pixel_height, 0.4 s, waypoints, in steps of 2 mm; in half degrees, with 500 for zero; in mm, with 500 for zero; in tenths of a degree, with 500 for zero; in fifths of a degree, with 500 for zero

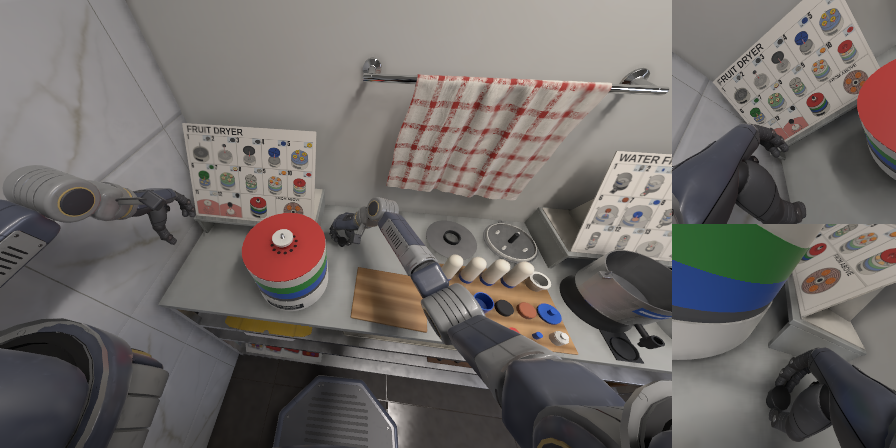R 24 673 485, -1 100 0, -86 -1 52, 26, tips 15 26 124, 24 67 125, 6 67 125, -10 40 61, -21 39 55. L -375 429 353, 0 100 0, -2 0 -100, 69, tips 15 -5 124, 24 -88 125, 6 -89 125, -10 -40 66, -21 -39 59. Base. Head 5 50. Camera 1502, 0 77 64, 100 0 0

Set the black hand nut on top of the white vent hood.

R342234431500500500485t501512497i499493498m500494498r500501496l500501497 L179224536500500500501t500500500i500500500m500500500r500500499l500500500 B500500500 E501499
